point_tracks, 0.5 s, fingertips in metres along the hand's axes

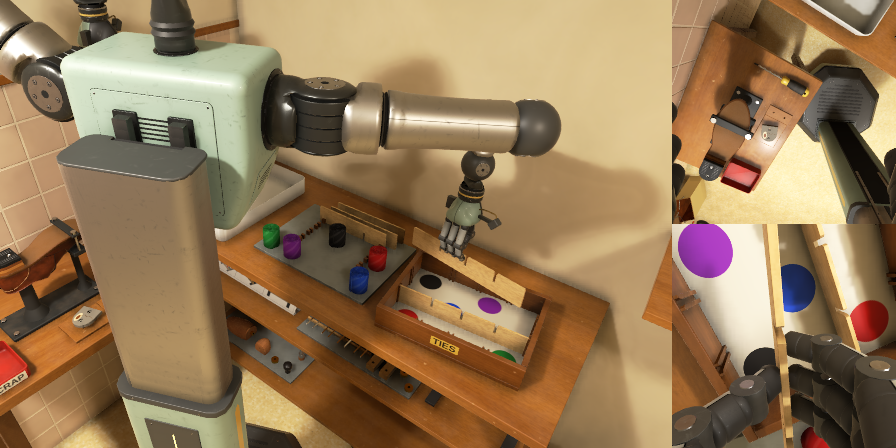R 307 67 1266, -10 88 46, -75 24 -62, 0, tips 0 -9 144, 23 8 147, 0 8 146, -23 7 146. L -550 -344 1213, -4 82 58, 97 16 -16, 126, tips 0 76 145, 23 -74 147, 0 -74 147, -23 -74 147. Base. Camera 951, 4 -81 -58
0: (466.3, 206.9, 1.211)
1: (458.2, 248.2, 1.272)
2: (453.5, 250.3, 1.260)
3 thumb: (0.000, -0.009, 0.144)
4 index: (0.023, 0.008, 0.147)
5 middle: (0.000, 0.008, 0.146)
6 ring: (-0.023, 0.007, 0.146)
10: (97.0, 30.4, 1.143)
11: (136.1, 85.0, 1.201)
12: (82.0, 78.3, 1.225)
13 thumb: (0.000, 0.076, 0.145)
14 index: (0.023, -0.074, 0.147)
15 middle: (0.000, -0.074, 0.147)
16 ring: (-0.023, -0.074, 0.147)
base: (0.000, 0.000, 0.000)

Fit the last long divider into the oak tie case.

0: (473.7, 221.4, 1.207)
1: (467.2, 261.8, 1.270)
2: (464.7, 265.2, 1.255)
3 thumb: (0.000, 0.022, 0.125)
4 index: (0.023, -0.010, 0.138)
5 middle: (0.000, -0.008, 0.138)
6 ring: (-0.023, -0.008, 0.138)
10: (96.9, 30.4, 1.143)
11: (136.2, 84.9, 1.201)
12: (82.0, 78.3, 1.224)
